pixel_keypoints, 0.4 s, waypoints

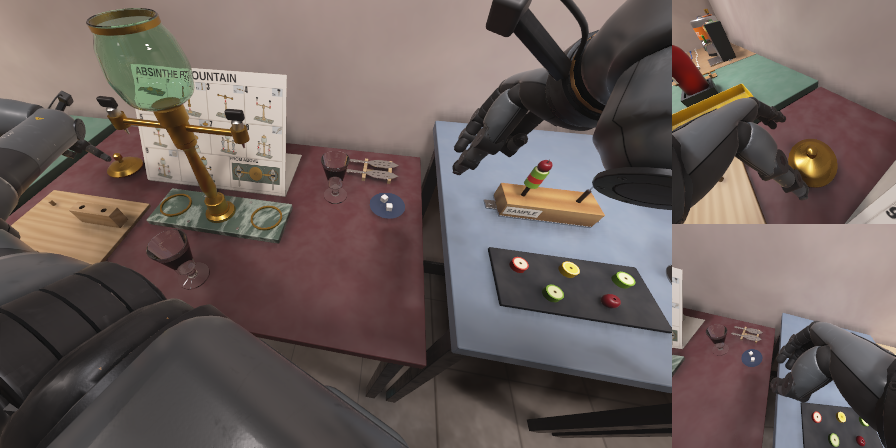R 168 -89 344, -29 49 82, 45 -69 57, 24, tips 17 26 124, 25 67 125, 6 67 125, -13 41 67. L -667 -198 733, 19 27 94, 89 35 -28, 96, tips 17 11 123, 29 -105 124, 6 -105 124, -13 -40 66. Camera 541, 0 -63 -78

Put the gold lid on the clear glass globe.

R717258503626409506631384498t500499500i500500500m500500500r500500499 L219356542280401540257387532t500487501i499512501m500512500r500500500
